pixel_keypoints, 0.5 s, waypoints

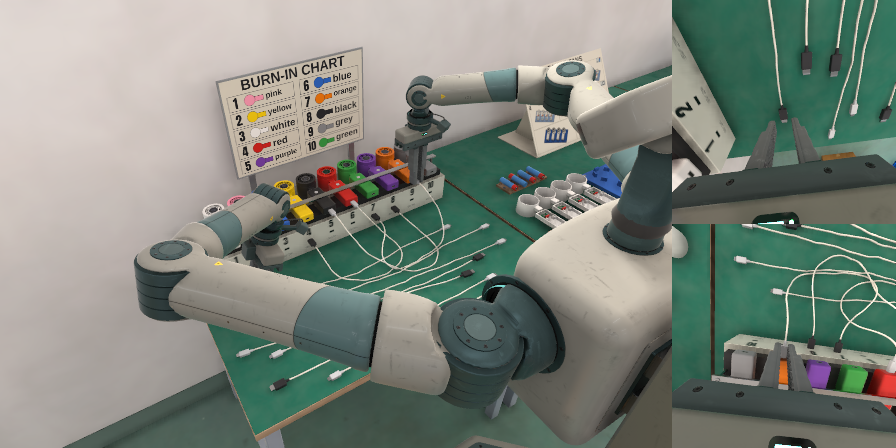R 235 -134 1323, 6 79 61, -87 34 -36, 12. L -195 173 1096, -21 85 49, 49 53 -70, 29. Base. Camera 1657, -5 -78 -62

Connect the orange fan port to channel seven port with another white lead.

R582376498582430497576433501 L425545501 B500500500
